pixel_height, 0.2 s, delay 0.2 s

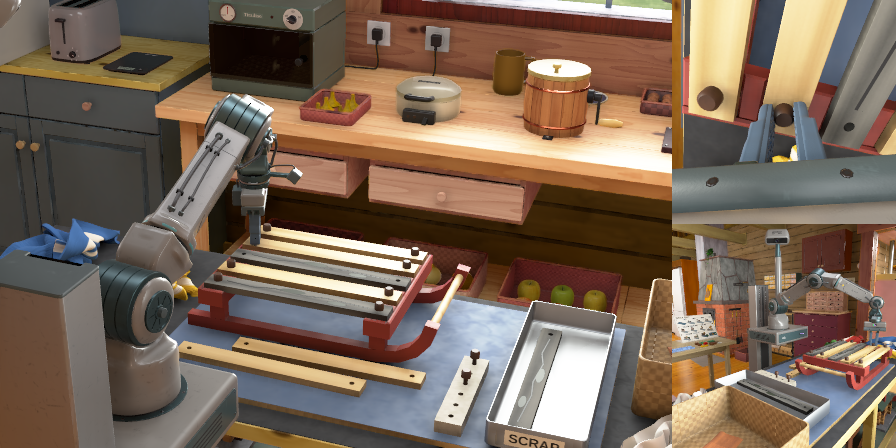R -162 982 2052, 0 100 0, 0 0 -100, 16. Base. Camera 1117, 0 42 91, 100 -1 0

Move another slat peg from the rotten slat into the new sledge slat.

R255235137500500500520 B500500500
